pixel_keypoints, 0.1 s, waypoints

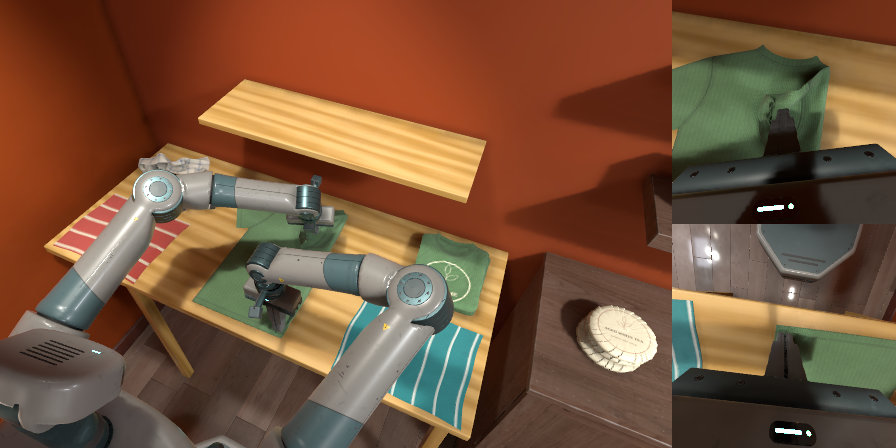R -147 260 1059, 0 68 73, -91 -30 28, 2. L -65 16 1277, 4 28 96, 100 6 -5, 0. Base. Camera 983, 2 -67 -74

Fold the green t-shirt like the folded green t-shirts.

R434610505442649506437646504 L468488504477506503470505503 B500500500
